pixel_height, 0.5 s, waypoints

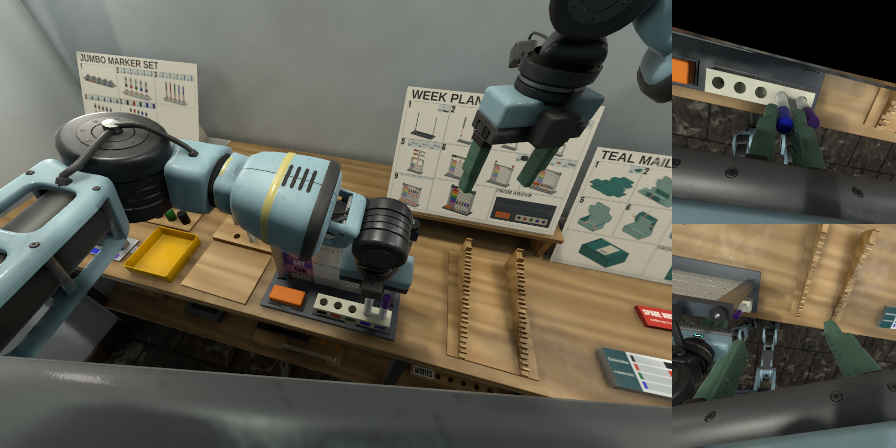R 227 246 306, 1 100 0, 99 0 14, 80. L 68 474 261, 4 99 17, 97 0 -25, 16. Base. Head 4 48. Camera 627, 0 74 67, 100 0 0

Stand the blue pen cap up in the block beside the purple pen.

R496179381 L370292138500500500484 B500500500
